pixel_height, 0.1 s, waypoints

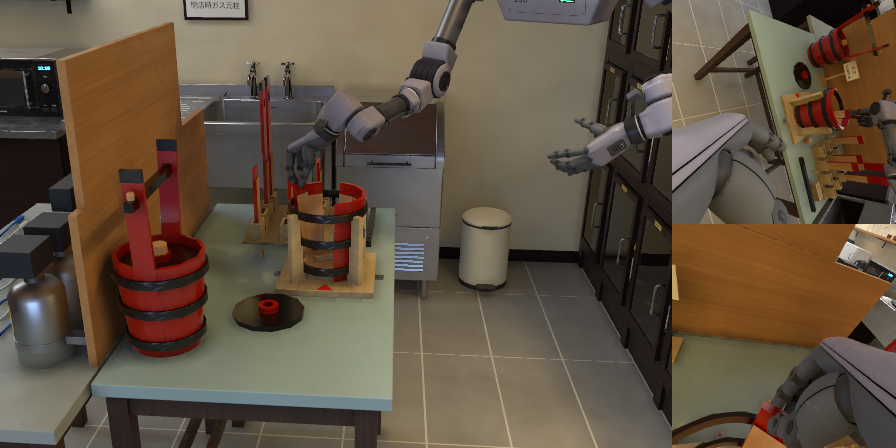R -95 566 1733, -10 97 -21, -82 4 56, 3, tips 16 37 124, 21 56 126, 5 55 124, -12 43 56, -28 40 51. L 543 432 1646, -59 8 81, 56 -67 48, 96, tips 15 12 123, 26 -105 124, 5 -106 125, -16 -106 122, -40 -102 103. Base. Camera 795, 0 37 93, 100 0 0

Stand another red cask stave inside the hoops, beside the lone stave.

R298183223501500502497t507537480i498477489m500483491r500499500l500500500 L566139362500500500500t500500500i500500500m500500500 B500500500
